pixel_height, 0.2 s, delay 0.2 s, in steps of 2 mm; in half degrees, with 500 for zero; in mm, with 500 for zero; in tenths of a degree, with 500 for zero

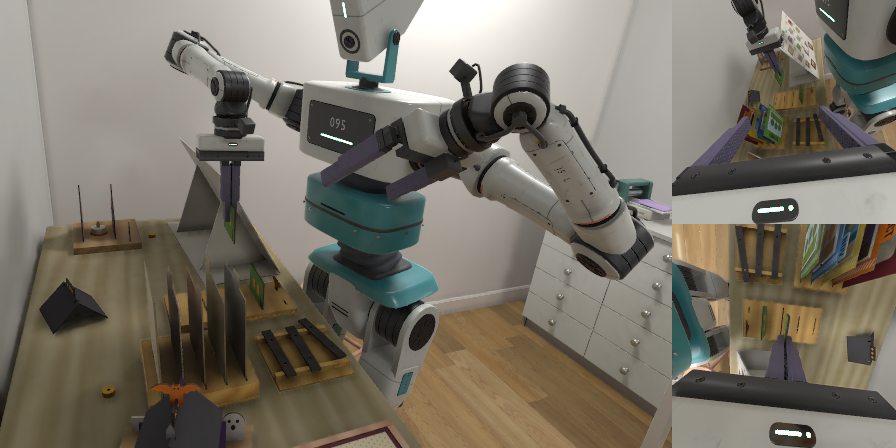R -188 357 930, 3 100 -7, -92 0 -40, 2. L 62 194 689, -60 61 52, 77 26 58, 128. Base. Camera 1398, 4 36 93, 99 -10 0

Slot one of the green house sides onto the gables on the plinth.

R199199526500531500498 L362183602 B500500500
